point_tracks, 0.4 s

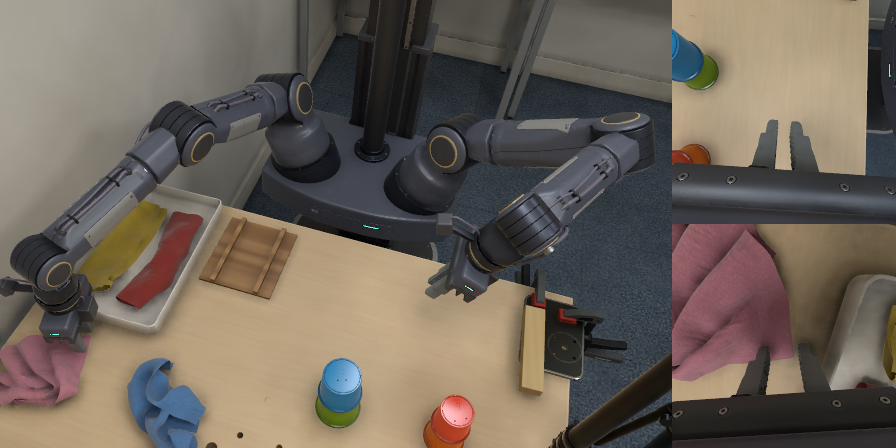R -459 204 1066, -6 65 76, 0 -76 65, 30. L 167 105 994, -46 47 76, 31 -72 63, 13. Base. Camera 988, 6 -64 -76
0: (61.7, 299.0, 0.976)
1: (77.3, 348.3, 1.050)
2: (85.0, 323.8, 1.083)
10: (479.9, 254.9, 0.903)
11: (436.1, 277.7, 1.005)
12: (432.2, 292.9, 0.984)
base: (0.000, 0.000, 0.000)

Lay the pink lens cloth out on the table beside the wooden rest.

0: (62.6, 299.7, 0.978)
1: (77.8, 349.0, 1.052)
2: (85.5, 324.7, 1.084)
10: (480.0, 254.9, 0.903)
11: (436.2, 277.6, 1.005)
12: (432.2, 292.8, 0.984)
